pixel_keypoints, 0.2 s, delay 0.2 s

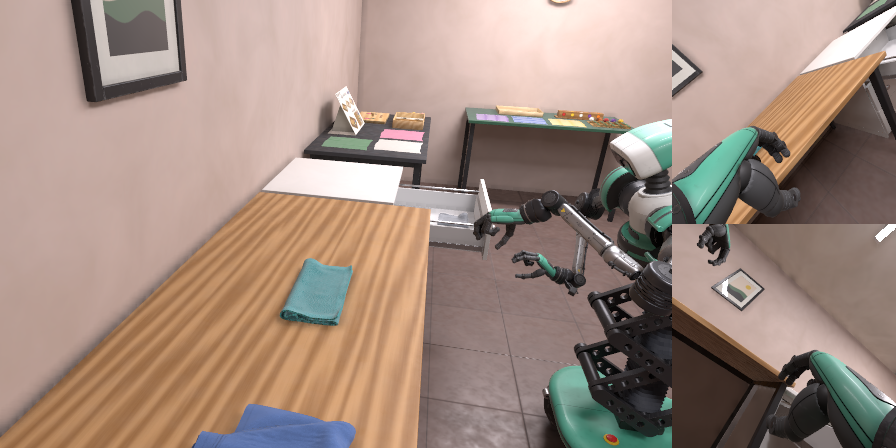R 693 167 1895, -93 19 30, -28 -91 -29, 51, tips 15 14 125, 24 79 125, 6 80 125, -10 40 66, -21 39 59. L 455 48 1473, -29 82 50, 80 49 -34, 44, tips 15 -17 125, 24 -76 125, 6 -76 125, -10 -40 66, -21 -39 59. Base. Camera 1540, 3 -92 -39

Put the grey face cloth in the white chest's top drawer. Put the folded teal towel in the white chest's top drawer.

R698542505668563514663534515t500500500i500500500m500500500l501499499 L669472500662531499640513501t500500500i500500500m500500500r500500500l499500500 B500500500
